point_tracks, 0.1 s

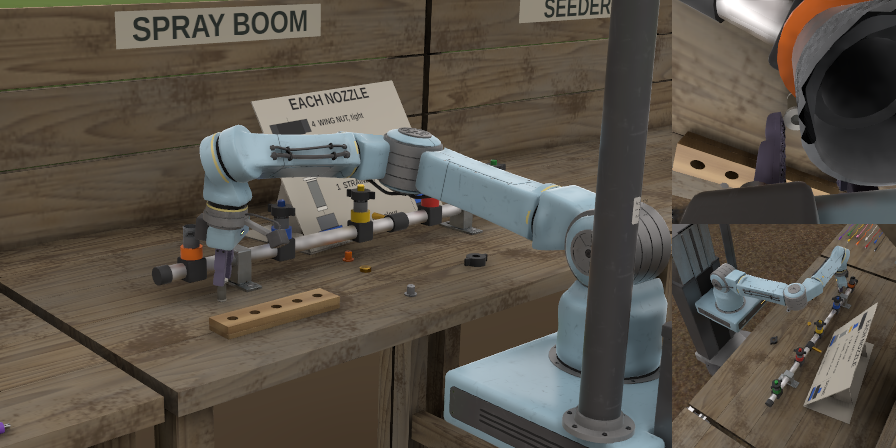R -181 82 1602, -12 95 29, 16 -27 95, 27. Base. Camera 1375, 1 -96 -27
0: (226.3, 202.5, 1.567)
1: (215.1, 280.5, 1.579)
2: (223.3, 270.9, 1.624)
base: (0.000, 0.000, 0.000)

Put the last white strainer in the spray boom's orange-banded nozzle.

0: (226.3, 202.5, 1.567)
1: (216.2, 279.3, 1.585)
2: (222.3, 272.1, 1.619)
